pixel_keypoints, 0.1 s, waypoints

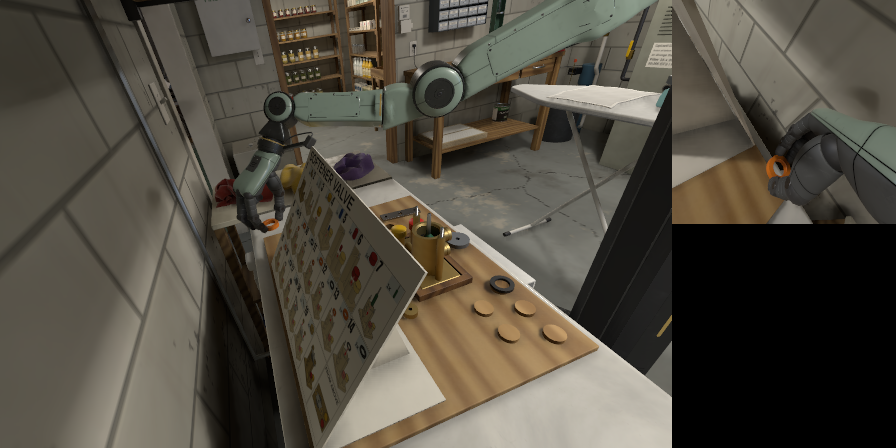R -167 -9 746, 13 83 55, -70 47 -54, 34, tips 20 27 149, 31 79 150, 8 80 150, -14 52 67. Base. Camera 476, -13 -83 -55

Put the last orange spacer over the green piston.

R414400466435466463421477473t501514497i499493498m500495499r500499500 B500500500
